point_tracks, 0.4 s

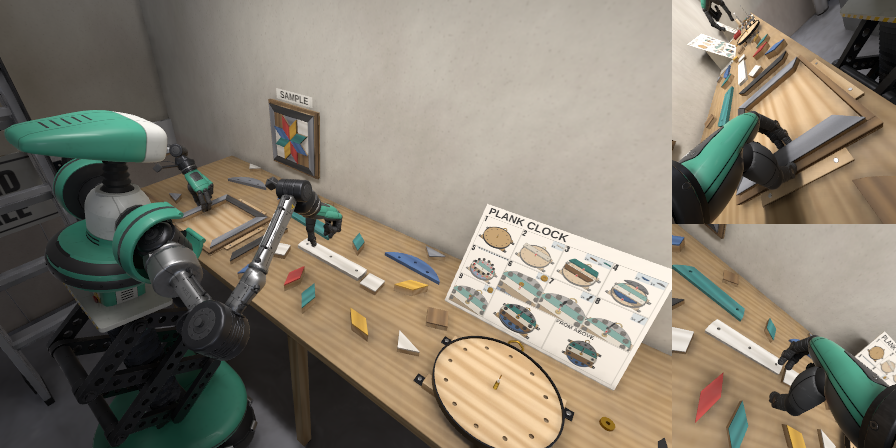R -41 37 969, -2 83 56, 66 -41 63, 43, tips 15 18 124, 24 76 125, 7 76 125, -10 40 66, -21 39 59. L -522 -69 1371, 0 83 56, -77 -36 53, 28, tips 15 -25 124, 24 -68 126, 7 -68 126, -10 -42 56, -22 -41 51. Base. Camera 764, 2 -82 -57
0: (320.2, 198.6, 0.901)
1: (312.4, 241.4, 0.949)
2: (327.9, 231.4, 0.988)
3: (0.015, 0.018, 0.124)
4: (0.024, 0.076, 0.125)
5: (0.007, 0.076, 0.125)
6: (-0.010, 0.040, 0.066)
7: (-0.021, 0.039, 0.059)
10: (194.2, 177.6, 1.304)
11: (197.8, 203.2, 1.384)
12: (204.8, 207.3, 1.359)
13: (0.015, -0.025, 0.124)
14: (0.024, -0.068, 0.126)
15: (0.007, -0.068, 0.126)
16: (-0.010, -0.042, 0.056)
17: (-0.022, -0.041, 0.051)
base: (0.000, 0.000, 0.000)

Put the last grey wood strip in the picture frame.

0: (320.1, 198.5, 0.901)
1: (312.2, 241.3, 0.949)
2: (327.9, 231.3, 0.989)
5: (0.006, 0.076, 0.125)
10: (194.1, 177.5, 1.304)
11: (197.2, 202.9, 1.386)
12: (205.3, 207.6, 1.357)
13: (0.015, -0.021, 0.124)
14: (0.024, -0.072, 0.125)
15: (0.007, -0.071, 0.126)
16: (-0.010, -0.042, 0.057)
17: (-0.022, -0.041, 0.052)
